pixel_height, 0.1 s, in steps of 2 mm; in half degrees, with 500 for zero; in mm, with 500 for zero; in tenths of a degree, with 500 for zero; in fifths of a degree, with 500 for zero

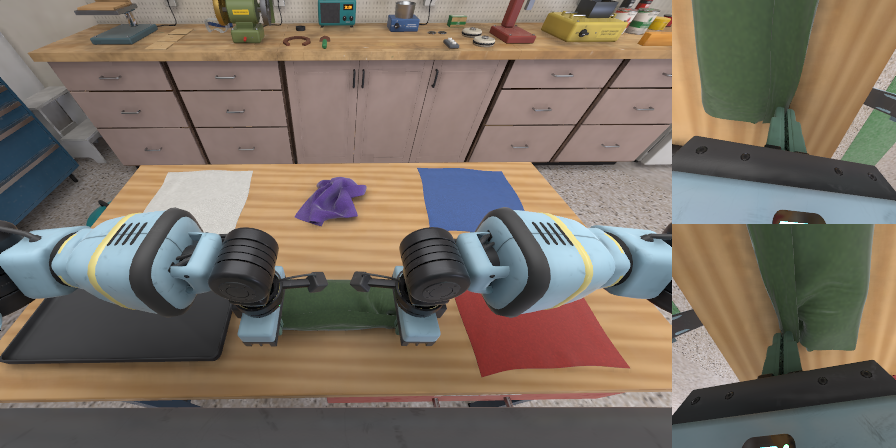R 120 480 173, 1 100 0, 0 0 100, 2. L -109 480 172, 0 100 0, 0 0 -100, 2. Base. Head 0 49. Camera 1357, 0 75 66, 100 0 0

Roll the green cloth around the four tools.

R401326438500500500510 L275327439500500500510 B500500500
